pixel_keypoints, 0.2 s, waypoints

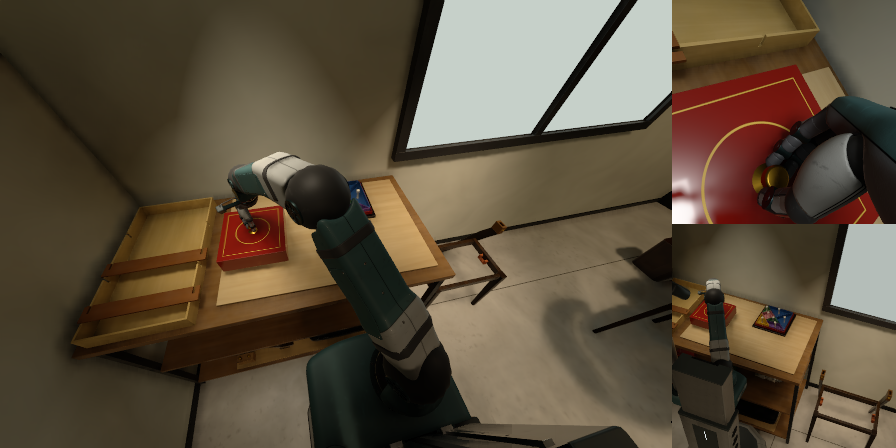R -302 9 797, 13 82 56, -58 -39 71, 17, tips 15 29 124, 24 61 126, 6 60 125. Base. Camera 731, 0 -66 -75

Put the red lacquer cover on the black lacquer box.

R399447467414495477411491463t502516496i499492497m499493498
